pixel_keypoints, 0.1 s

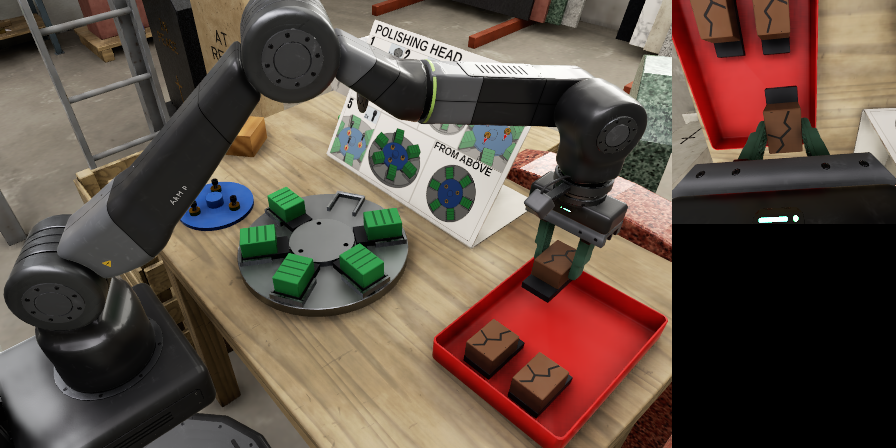R 320 52 749, 5 77 63, -65 -46 61, 44. Base. Camera 631, -6 -77 -64

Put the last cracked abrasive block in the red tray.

R740457502737571507704543499 B500500500
